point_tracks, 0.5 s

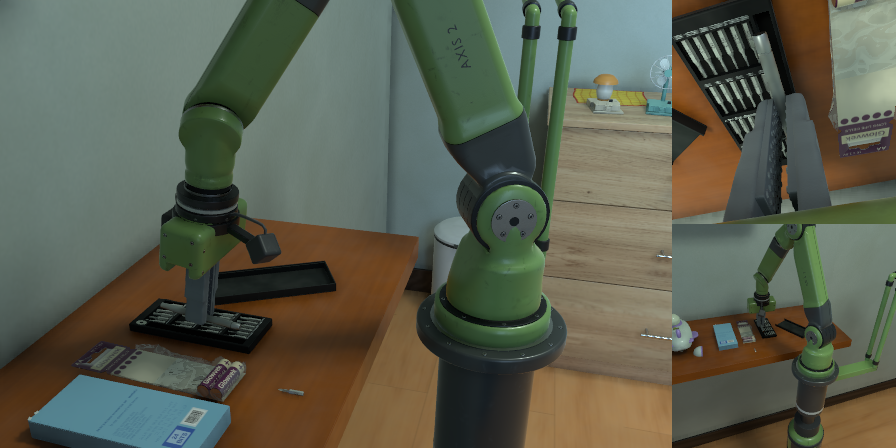R -155 110 772, -14 89 43, -32 37 -87, 6. Camera 431, -1 -92 -39
0: (204.6, 226.2, 0.720)
1: (204.0, 314.3, 0.784)
2: (192.5, 325.9, 0.761)

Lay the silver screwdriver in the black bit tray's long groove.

0: (201.0, 234.6, 0.724)
1: (199.3, 323.0, 0.785)
2: (190.6, 331.9, 0.768)
